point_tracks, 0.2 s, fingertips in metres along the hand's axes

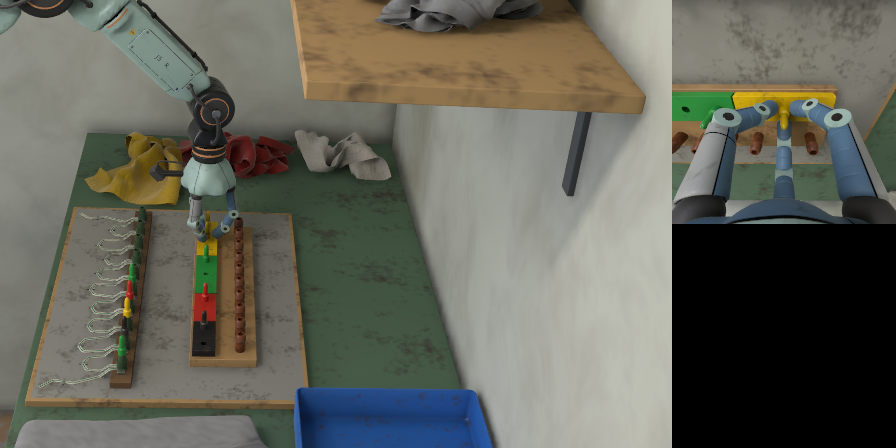R -233 12 1960, -7 86 50, 42 -42 80, 15, tips 0 -16 147, 14 8 147, -13 8 146. Base. Camera 1861, 8 -86 -50
0: (207.6, 170.6, 1.900)
1: (201.5, 233.7, 1.946)
2: (211.6, 225.3, 1.974)
3 thumb: (0.000, -0.016, 0.147)
4 index: (0.014, 0.008, 0.147)
5 middle: (-0.013, 0.008, 0.146)
base: (0.000, 0.000, 0.000)

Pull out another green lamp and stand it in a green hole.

0: (207.8, 164.1, 1.894)
1: (201.0, 228.1, 1.937)
2: (212.4, 218.6, 1.969)
3 thumb: (0.000, -0.018, 0.147)
4 index: (0.016, 0.009, 0.147)
5 middle: (-0.016, 0.009, 0.146)
